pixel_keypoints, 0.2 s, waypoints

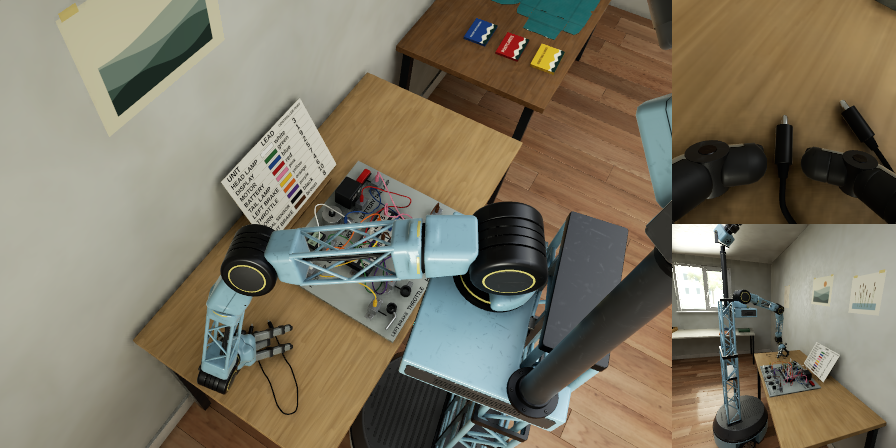R -266 338 1726, 16 -20 97, 99 3 -16, 22, tips 0 -23 157, 30 125 157, 0 22 160, -30 125 157. Base. Camera 1657, 0 -53 -85

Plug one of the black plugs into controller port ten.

R401686501409661500419662501t500501501i500499500m500498500r500500500 B500500500
